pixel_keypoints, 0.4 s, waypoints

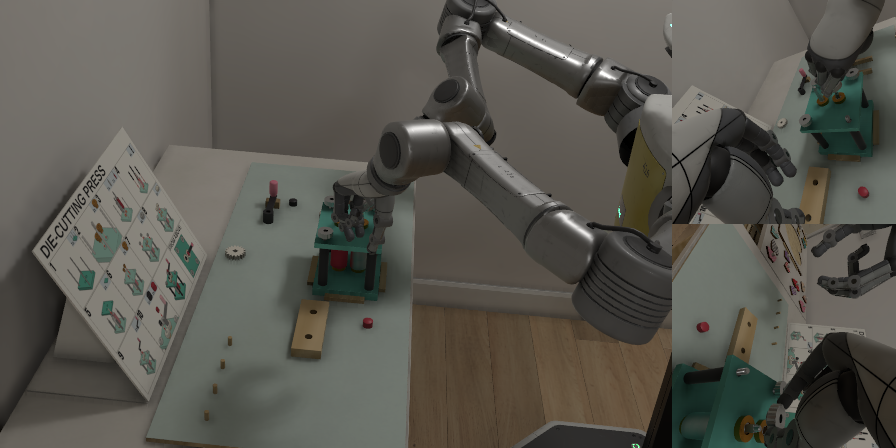R 59 -39 1589, -51 55 66, -52 41 -75, 11, tips 15 31 134, 16 69 135, 7 48 68, -11 47 60. L 43 21 1383, -5 86 51, 57 45 -69, 31, tips 15 -27 134, 26 -74 135, 7 -74 135, -11 -43 71. Base. Camera 958, 5 -86 -51

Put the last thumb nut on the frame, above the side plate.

R587452483541497478537504482t500520494i503481494m500500500r500500500 L532417500t499500500m500500500r500500500 B500500500
